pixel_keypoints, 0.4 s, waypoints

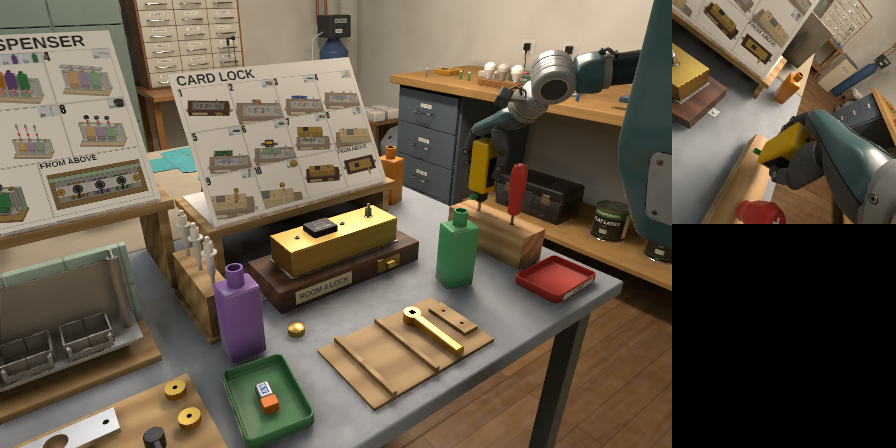R 308 -113 966, 1 90 43, -55 -36 75, 42, tips 15 18 124, 24 75 126, 6 75 126, -10 40 66, -22 39 59. Camera 1288, -1 -90 -44

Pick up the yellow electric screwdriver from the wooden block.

R655325495657418498637407493t500506500i499499499m500500499r500500500l501500500
